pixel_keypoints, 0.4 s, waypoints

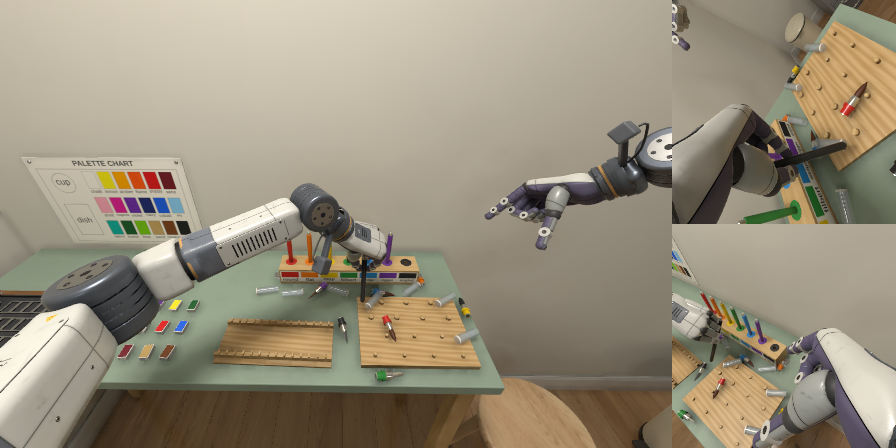R 336 7 535, -56 80 22, -30 -45 84, 72, tips 15 -12 123, 15 106 124, 6 44 74, -10 40 66, -21 39 60. L 66 98 645, 0 58 82, -100 -3 2, 1, tips 15 -35 125, 16 -57 126, 6 -45 64, -10 -42 56, -22 -42 51. Base. Camera 558, 0 -84 -55

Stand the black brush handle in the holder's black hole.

R722425500696520505658489496t500500500i500500500m500500501r500500500l500500500 L580519542564527566570526567t501488496i502512496m500500500r500500500l501500500 B500500500
